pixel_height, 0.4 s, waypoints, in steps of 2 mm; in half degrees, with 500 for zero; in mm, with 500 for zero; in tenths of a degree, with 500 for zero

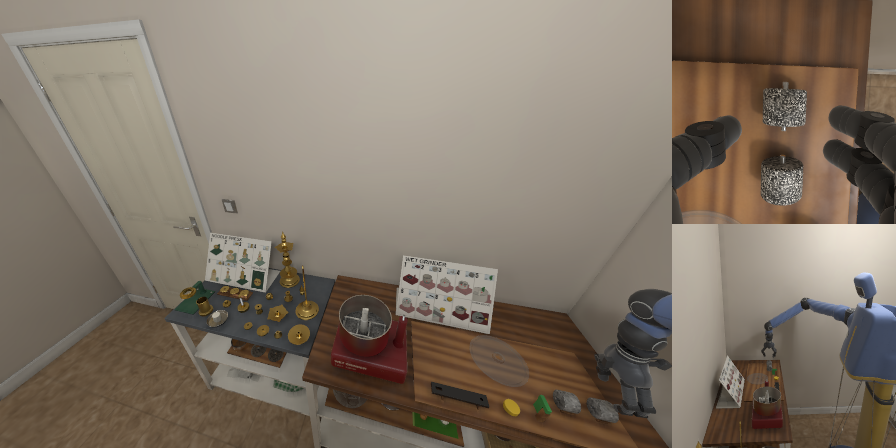R 868 808 351, 24 97 -8, -27 -1 -96, 68, tips 0 -46 177, 15 45 178, -15 45 178. Base. Camera 1759, 0 49 87, 100 1 0

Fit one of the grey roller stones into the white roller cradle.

R612396460500496499501t500500500i500500500m500501500 B500500500
